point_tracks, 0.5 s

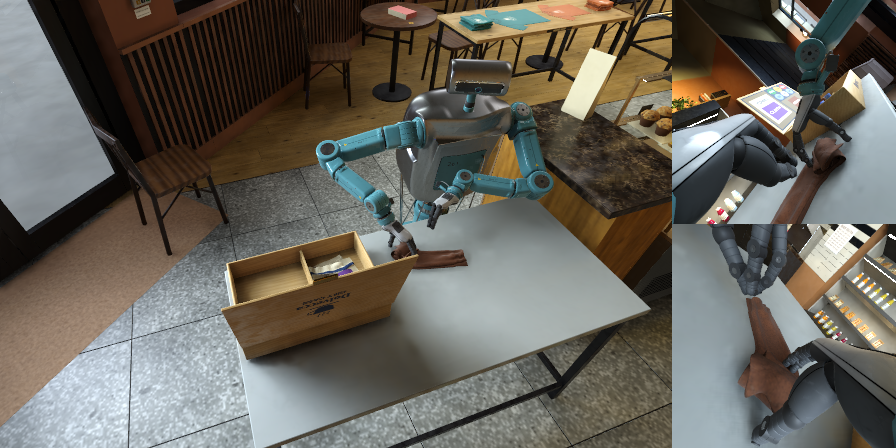R 249 101 1513, 9 75 65, 73 40 -56, 92, tips 15 -7 124, 21 100 125, 4 100 126. L 359 3 1511, -36 91 21, 49 -1 87, 0, tips 14 -40 124, 22 -49 125, 4 -50 125. Base. Camera 1162, -2 -71 -70
0: (401.4, 225.9, 1.435)
1: (389.0, 243.3, 1.545)
2: (413.2, 256.2, 1.482)
3: (0.015, -0.007, 0.124)
4: (0.021, 0.100, 0.125)
5: (0.004, 0.100, 0.126)
10: (443.5, 194.5, 1.486)
11: (430.9, 223.8, 1.520)
12: (429.4, 223.9, 1.502)
13: (0.014, -0.040, 0.124)
14: (0.022, -0.049, 0.125)
15: (0.004, -0.050, 0.125)
base: (0.000, 0.000, 0.000)

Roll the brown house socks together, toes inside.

0: (400.6, 225.2, 1.437)
1: (393.8, 246.0, 1.532)
2: (408.9, 253.3, 1.491)
3: (0.015, 0.017, 0.124)
4: (0.021, 0.077, 0.125)
5: (0.004, 0.079, 0.126)
13: (0.014, -0.043, 0.124)
14: (0.022, -0.051, 0.125)
